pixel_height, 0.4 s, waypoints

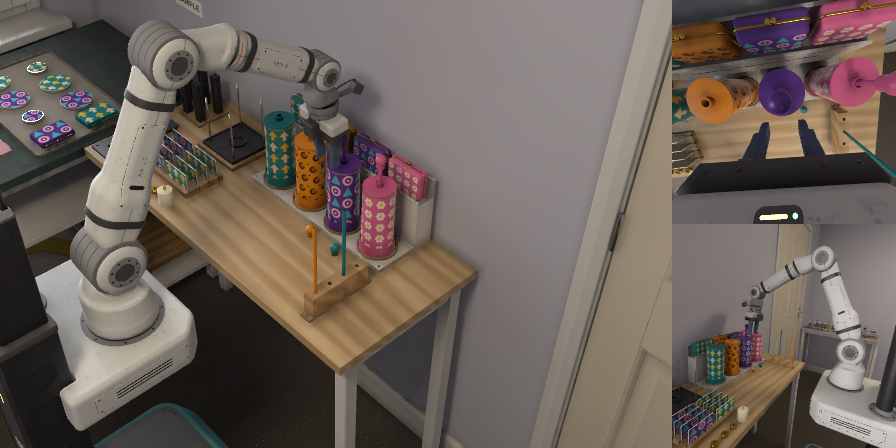R -15 1130 1517, 7 100 5, 63 -1 -77, 40. Base. Camera 1359, 0 66 75, 100 0 0

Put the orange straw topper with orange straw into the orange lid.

R310195134500509500500
